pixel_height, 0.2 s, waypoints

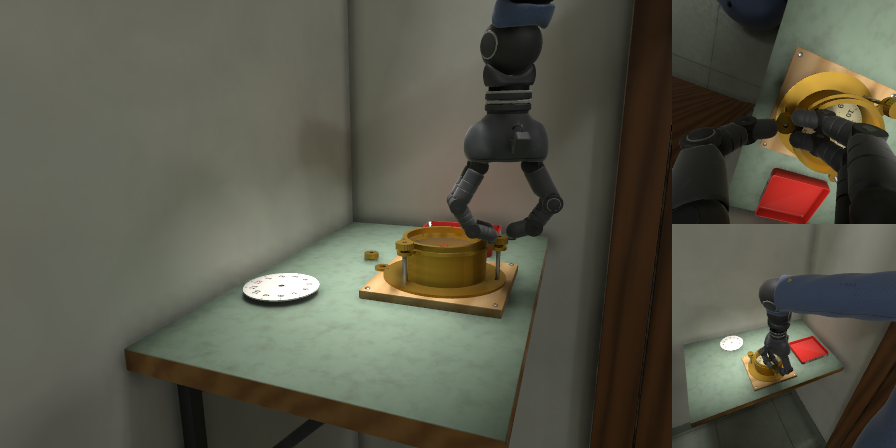R 232 197 700, 0 100 1, -99 0 13, 14, tips 0 -19 158, 15 18 161, -15 18 161. Base. Camera 279, -1 23 97, 100 3 0

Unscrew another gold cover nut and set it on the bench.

R500237082500449499486t500510494i500489495m500490495 B500500500
